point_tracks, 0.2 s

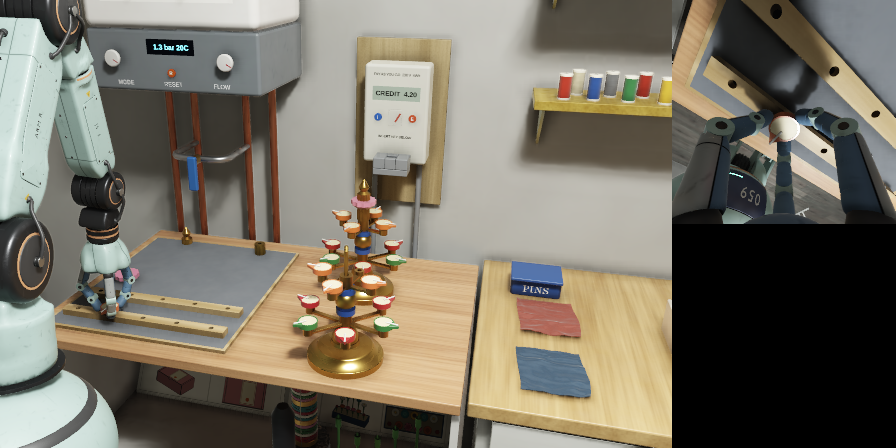R -458 165 1289, -6 92 39, 99 9 -6, 31, tips 0 -23 146, 20 12 147, -21 12 147. Base. Camera 676, 0 -93 -38
0: (103.5, 251.2, 1.242)
1: (96.3, 303.6, 1.290)
2: (120.6, 306.0, 1.287)
3: (0.000, -0.023, 0.146)
4: (0.020, 0.012, 0.147)
5: (-0.021, 0.012, 0.147)
base: (0.000, 0.000, 0.000)

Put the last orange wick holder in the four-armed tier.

0: (103.5, 251.2, 1.242)
1: (100.0, 304.0, 1.290)
2: (116.8, 305.6, 1.287)
3: (0.000, -0.012, 0.142)
4: (0.008, 0.005, 0.141)
5: (-0.008, 0.005, 0.141)
